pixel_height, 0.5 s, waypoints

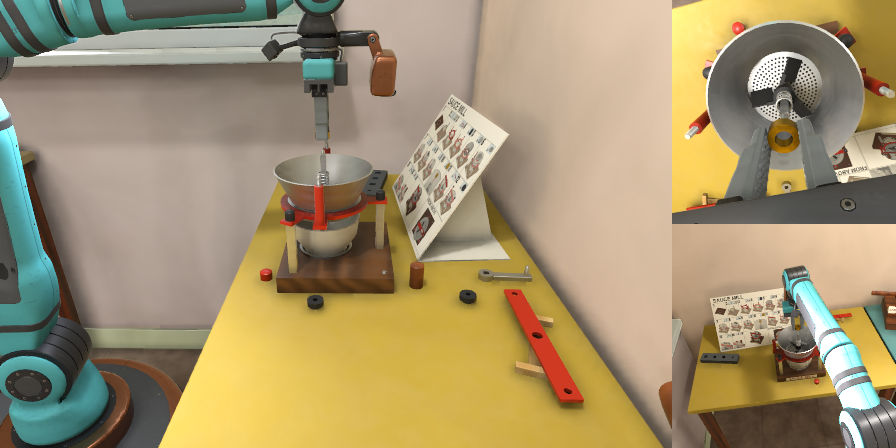R -28 192 780, 0 100 0, 3 0 100, 25. Base. Camera 455, -1 43 90, 100 2 0

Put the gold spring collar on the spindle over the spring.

R322150226500500500475 B500500500
